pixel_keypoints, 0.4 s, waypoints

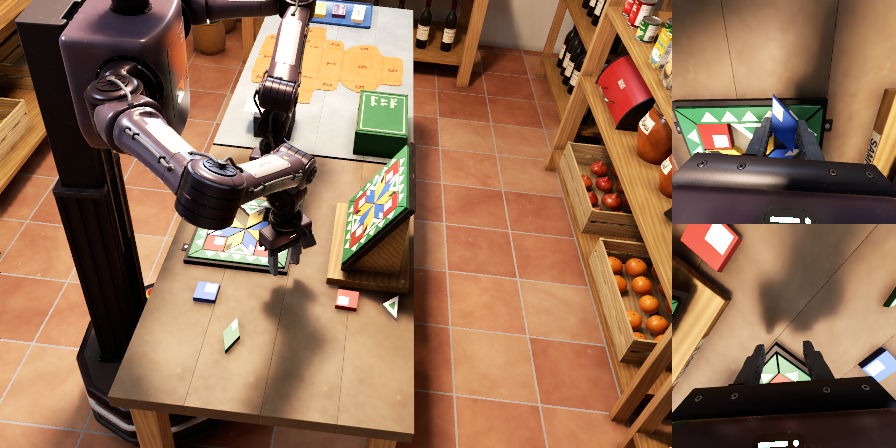R -116 91 1401, -8 73 67, -77 39 -51, 50. L -158 -78 1573, -7 74 67, 98 18 -10, 33. Base. Camera 1073, 7 -74 -67

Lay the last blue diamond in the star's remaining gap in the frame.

R494532471505586466476593479 L404416479415474482397472479 B499500500
